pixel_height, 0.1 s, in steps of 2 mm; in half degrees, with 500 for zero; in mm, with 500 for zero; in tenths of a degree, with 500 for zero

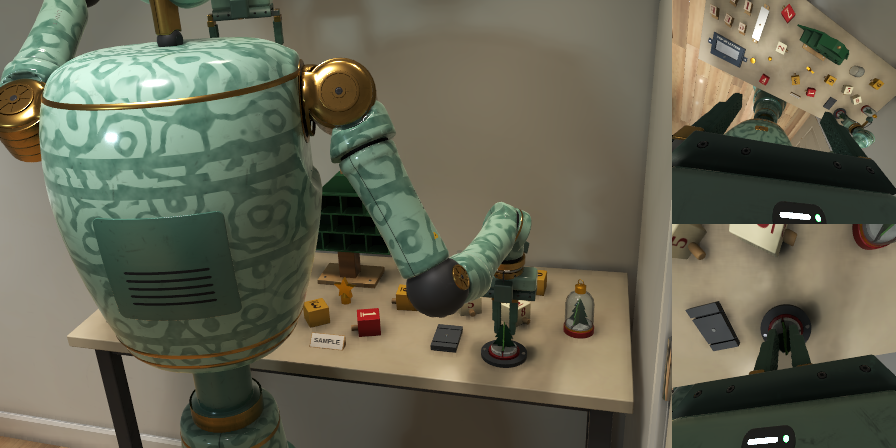R 256 779 1245, 0 100 1, 95 1 -31, 16. L -194 275 1495, 0 100 0, 100 0 -5, 110. Base. Camera 1633, -3 40 92, 100 8 0

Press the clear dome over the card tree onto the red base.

R504311443500500500500 L248055679 B500500500
